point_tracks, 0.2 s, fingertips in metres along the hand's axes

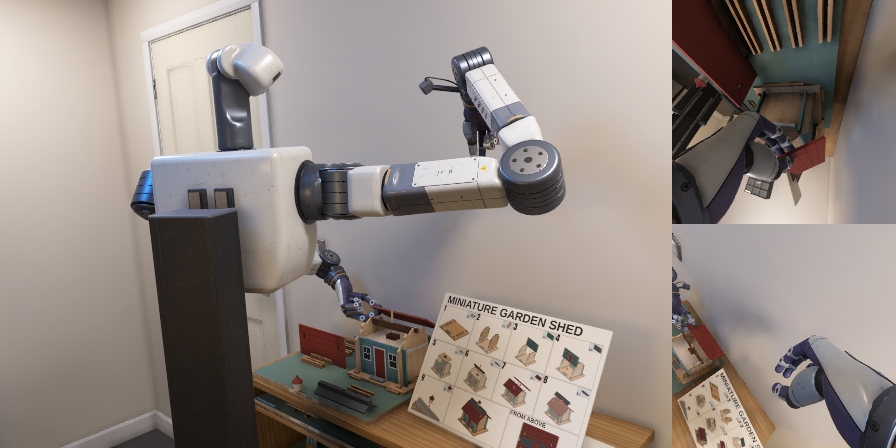R 314 -139 1280, 6 99 15, 38 -16 91, 14, tips 15 32 124, 23 61 126, 6 61 125, -10 40 66, -21 39 59. L 116 246 1639, 87 11 -48, 28 -91 32, 0, tips 14 -38 124, 24 -53 125, 5 -53 125, -10 -43 56, -22 -42 51. Base. Camera 668, -7 -99 -15
0: (473.8, 106.7, 1.261)
1: (473.8, 161.7, 1.264)
2: (476.3, 160.7, 1.295)
3 thumb: (0.015, 0.032, 0.124)
4 index: (0.023, 0.061, 0.126)
5 middle: (0.006, 0.061, 0.125)
6 ring: (-0.010, 0.040, 0.066)
7 little: (-0.021, 0.039, 0.059)
10: (339.0, 301.5, 1.697)
11: (376.5, 305.4, 1.642)
12: (374.6, 312.0, 1.636)
13 thumb: (0.014, -0.038, 0.124)
14 index: (0.024, -0.053, 0.125)
15 middle: (0.005, -0.053, 0.125)
16 ring: (-0.010, -0.043, 0.056)
17 little: (-0.022, -0.042, 0.051)
base: (0.000, 0.000, 0.000)

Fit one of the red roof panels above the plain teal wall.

0: (474.0, 106.8, 1.262)
1: (474.0, 161.8, 1.264)
2: (476.5, 160.8, 1.296)
4 index: (0.023, 0.062, 0.126)
5 middle: (0.006, 0.062, 0.125)
6 ring: (-0.010, 0.040, 0.065)
7 little: (-0.022, 0.039, 0.059)
10: (338.9, 302.4, 1.695)
11: (376.4, 306.2, 1.640)
12: (374.5, 312.9, 1.634)
13 thumb: (0.017, -0.060, 0.115)
14 index: (0.021, -0.043, 0.120)
15 middle: (0.005, -0.043, 0.120)
16 ring: (-0.011, -0.043, 0.056)
